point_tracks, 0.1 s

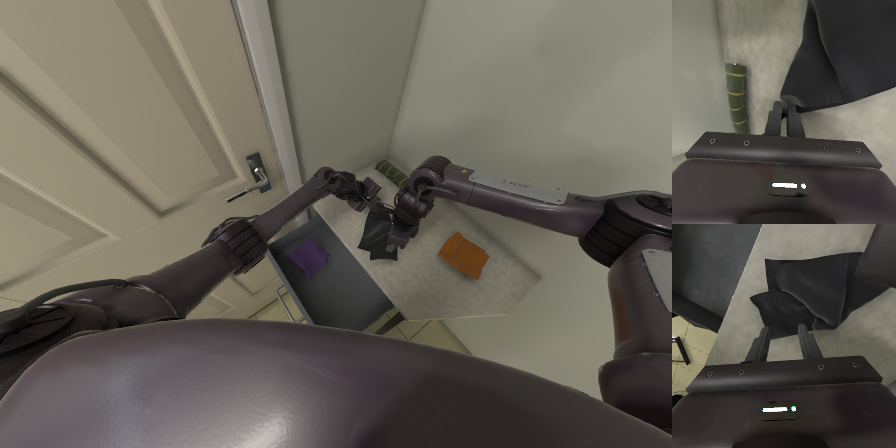R 172 55 699, -6 50 86, 29 -82 50, 40. L 150 -86 831, 58 12 80, -60 73 33, 7. Base. Head 9 57. Camera 1485, 0 -54 -84
0: (402.3, 220.8, 0.595)
1: (388.5, 248.9, 0.684)
2: (391.8, 232.4, 0.714)
10: (359.3, 192.2, 0.734)
11: (372.9, 202.6, 0.835)
12: (377.8, 197.0, 0.826)
base: (0.000, 0.000, 0.000)
head: (0.152, 0.998)

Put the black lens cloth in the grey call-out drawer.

0: (398.4, 219.1, 0.599)
1: (383.8, 246.0, 0.690)
2: (389.7, 231.3, 0.717)
10: (358.5, 191.9, 0.736)
11: (372.8, 202.3, 0.835)
12: (377.1, 197.2, 0.827)
